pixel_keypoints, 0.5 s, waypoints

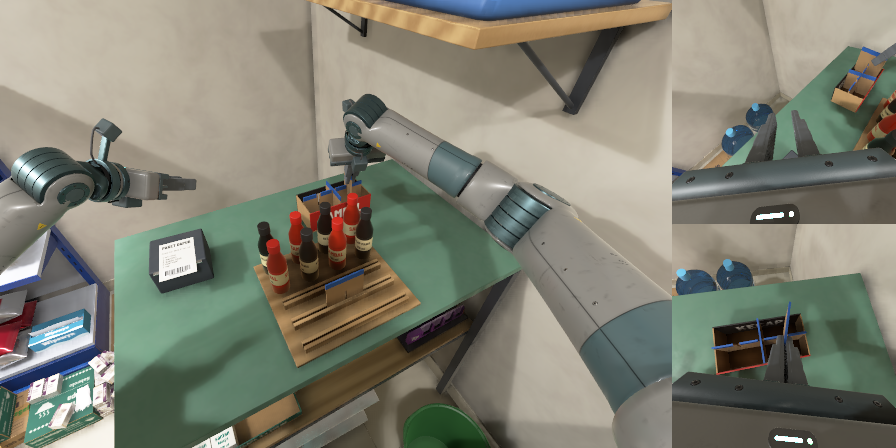R 37 -126 850, -8 31 95, 99 -11 12, 2. L -341 -91 690, 22 -11 97, 96 17 -20, 27. Base. Head -5 42. Camera 1461, 0 -74 -67

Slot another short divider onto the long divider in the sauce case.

R528398514513434507517433509 L303436500357440500339435500 B500500500
